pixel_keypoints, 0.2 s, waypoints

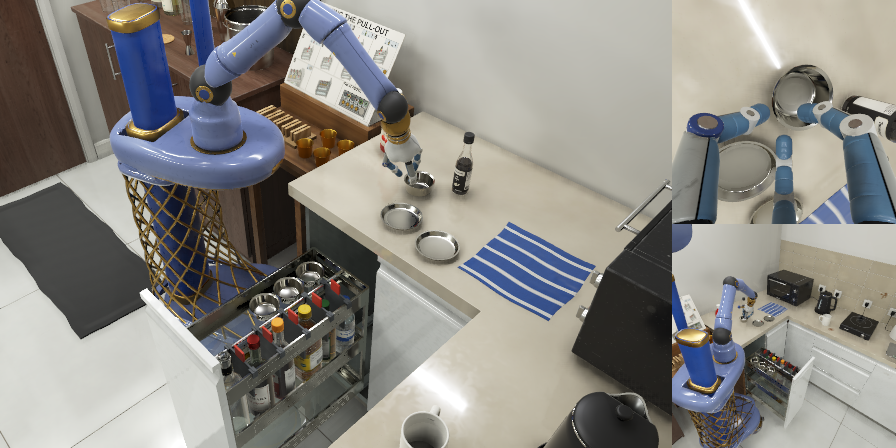R 196 -139 1597, 25 55 80, 94 6 -33, 32, tips 0 -24 146, 20 12 147, -21 12 147. Base. Camera 1480, 1 -76 -65

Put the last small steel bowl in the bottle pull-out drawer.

R564382501561425501580426501t500501501i501500500m500500500 B500500500
